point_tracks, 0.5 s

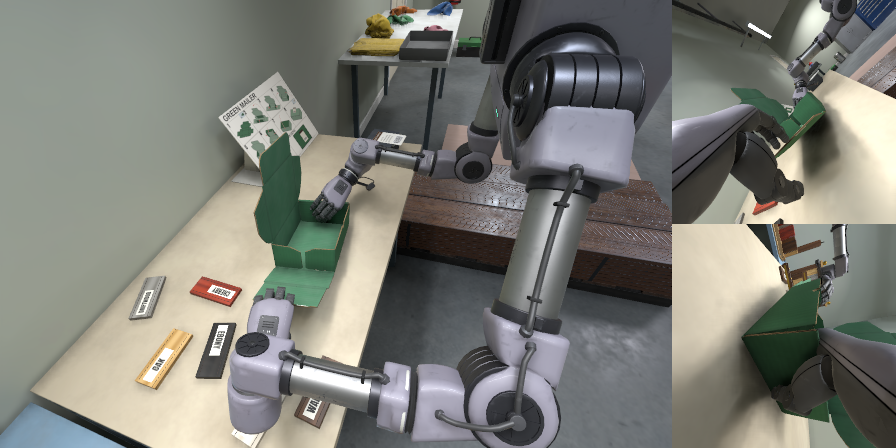R -45 -20 1037, -60 62 51, -18 51 -84, 3, tips 16 35 124, 21 53 124, 5 53 125, -11 54 121, -30 55 109. L -112 199 683, -12 26 96, -11 96 -27, 57, tips 15 -11 124, 24 -83 125, 5 -83 125, -14 -83 122, -36 -84 110. Base. Camera 714, -7 -72 -68
0: (344.2, 191.5, 0.976)
1: (321.7, 214.9, 1.047)
2: (320.1, 218.6, 1.028)
3: (0.016, 0.035, 0.124)
4: (0.021, 0.053, 0.124)
5: (0.005, 0.053, 0.125)
6: (-0.011, 0.054, 0.121)
7: (-0.030, 0.055, 0.109)
10: (278.8, 319.7, 0.568)
11: (278.7, 337.8, 0.673)
12: (284.2, 299.7, 0.694)
13: (0.015, -0.011, 0.124)
14: (0.024, -0.083, 0.125)
15: (0.005, -0.083, 0.125)
16: (-0.014, -0.083, 0.122)
17: (-0.036, -0.084, 0.110)
base: (0.000, 0.000, 0.000)

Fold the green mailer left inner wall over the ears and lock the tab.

0: (346.3, 194.1, 0.982)
1: (322.7, 217.3, 1.049)
2: (321.3, 220.3, 1.032)
3: (0.020, 0.070, 0.106)
4: (0.020, 0.035, 0.116)
5: (0.005, 0.044, 0.120)
6: (-0.011, 0.050, 0.119)
7: (-0.030, 0.054, 0.109)
10: (273.3, 320.8, 0.564)
11: (273.2, 342.7, 0.664)
12: (279.9, 304.2, 0.690)
14: (0.023, -0.083, 0.125)
15: (0.005, -0.082, 0.125)
16: (-0.014, -0.082, 0.122)
